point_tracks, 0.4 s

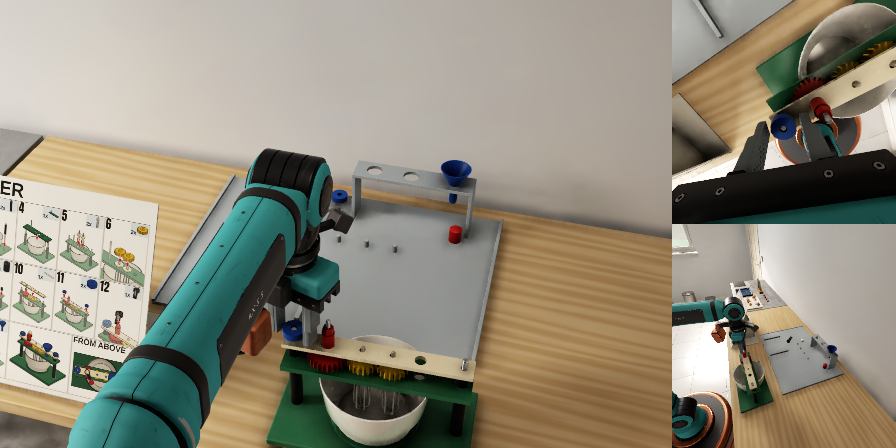R -55 135 1084, -1 78 62, 85 33 -40, 39. Base. Camera 1801, 0 -78 -62
0: (290.6, 257.3, 1.009)
1: (274.4, 318.7, 1.096)
2: (311.9, 335.9, 1.072)
base: (0.000, 0.000, 0.000)

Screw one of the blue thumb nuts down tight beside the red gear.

0: (290.9, 257.1, 1.010)
1: (281.3, 318.8, 1.096)
2: (305.5, 335.7, 1.072)
